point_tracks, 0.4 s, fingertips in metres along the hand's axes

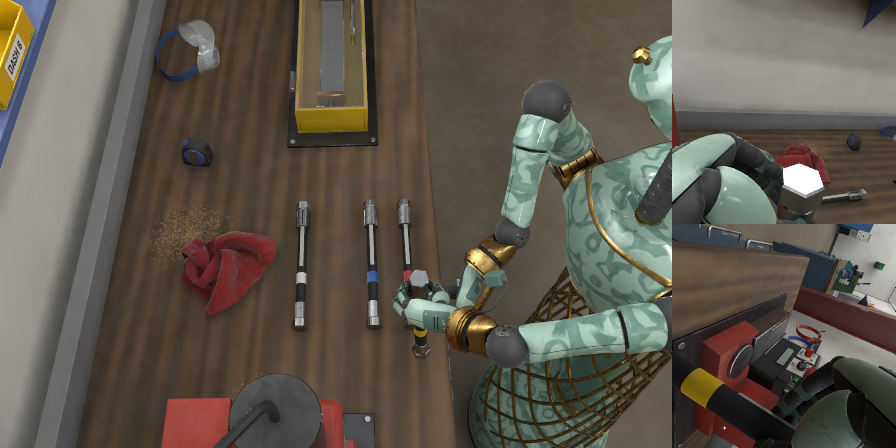R 144 150 1152, -87 27 41, 2 86 -52, 15, tips 14 24 104, 17 52 106, 3 51 105. L 130 101 1068, 1 -34 94, 99 -12 -5, 22, tips 14 -21 104, 17 -55 105, 3 -56 105. Camera 1282, -4 -54 -84
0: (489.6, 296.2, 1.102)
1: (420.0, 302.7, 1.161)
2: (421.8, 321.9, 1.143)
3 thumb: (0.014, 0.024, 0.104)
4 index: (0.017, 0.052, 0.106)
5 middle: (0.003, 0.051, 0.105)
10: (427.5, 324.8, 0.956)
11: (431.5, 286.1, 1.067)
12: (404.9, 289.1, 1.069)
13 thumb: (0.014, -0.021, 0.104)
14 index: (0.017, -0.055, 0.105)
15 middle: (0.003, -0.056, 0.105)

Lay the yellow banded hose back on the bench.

0: (490.4, 295.7, 1.101)
1: (420.8, 306.2, 1.155)
2: (421.9, 317.2, 1.144)
3 thumb: (0.018, 0.061, 0.083)
4 index: (0.016, 0.024, 0.091)
5 middle: (0.005, 0.038, 0.099)
10: (429.5, 327.7, 0.966)
11: (426.8, 290.1, 1.079)
12: (410.5, 291.7, 1.079)
13 thumb: (0.017, -0.060, 0.086)
14 index: (0.017, -0.029, 0.093)
15 middle: (0.004, -0.043, 0.100)
